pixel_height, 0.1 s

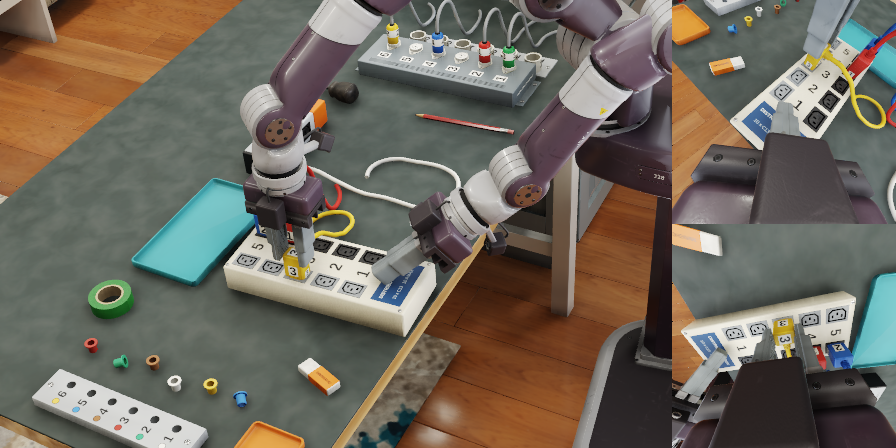R -165 986 1151, -1 100 2, -89 -2 45, 29. L -43 1014 1125, -82 56 -10, -12 0 99, 0. Camera 1077, -7 63 77, 99 11 0

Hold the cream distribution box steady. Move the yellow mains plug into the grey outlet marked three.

R292251090500500500471 L389281043500500495501
